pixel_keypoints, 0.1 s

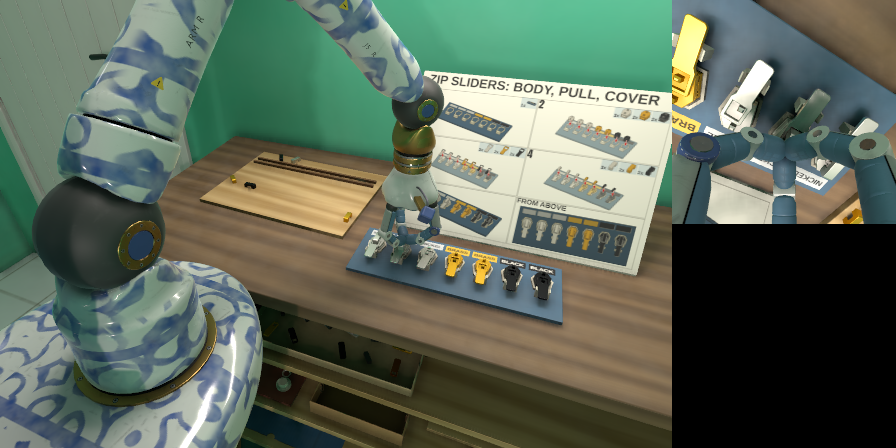R 122 31 766, 2 82 57, -92 -21 33, 0, tips 0 -7 133, 7 5 134, -7 4 134. Base. Camera 496, -2 -82 -57

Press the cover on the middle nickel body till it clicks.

R573445507574534505560530508t500503498i496497497m504497497
